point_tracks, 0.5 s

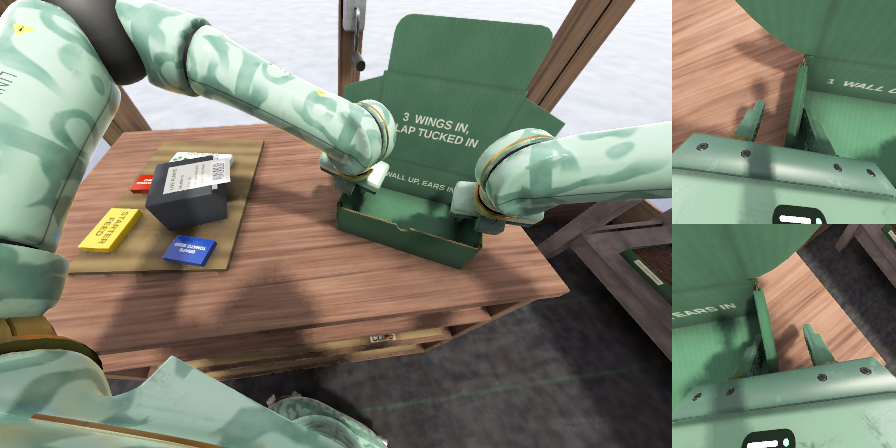R 274 -12 433, 34 20 92, 91 17 -38, 52. L 33 -92 490, 2 8 100, 90 43 -6, 52. Base. Camera 371, 0 -61 -80
0: (496.6, 198.1, 0.323)
1: (456.0, 214.0, 0.447)
2: (498.7, 220.1, 0.420)
10: (353.2, 161.9, 0.370)
11: (365.0, 188.1, 0.488)
12: (335.2, 174.2, 0.492)
base: (0.000, 0.000, 0.000)

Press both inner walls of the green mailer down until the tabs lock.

0: (490.8, 209.2, 0.341)
1: (454.4, 222.2, 0.464)
2: (494.6, 228.1, 0.437)
10: (351.8, 165.8, 0.378)
11: (362.8, 190.5, 0.496)
12: (334.6, 177.1, 0.499)
